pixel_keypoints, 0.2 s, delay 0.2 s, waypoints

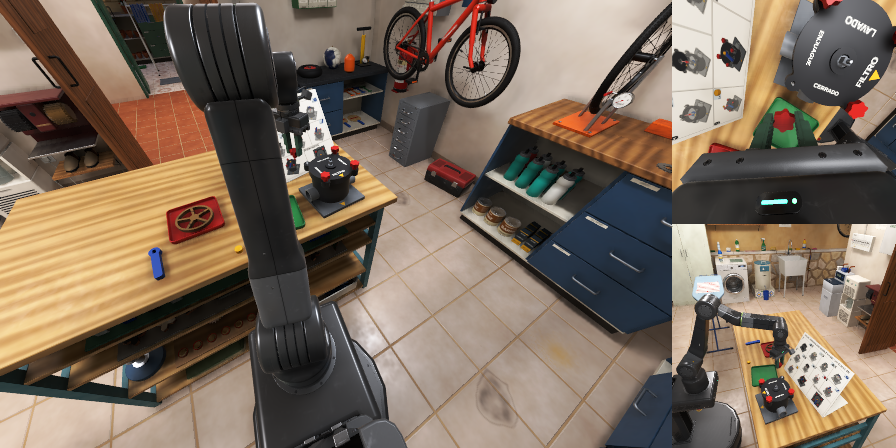R -137 -242 737, 0 67 74, 87 37 -33, 30. Base. Camera 586, 0 -67 -74

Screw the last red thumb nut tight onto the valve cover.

R464335535466388523471390540 B500500500
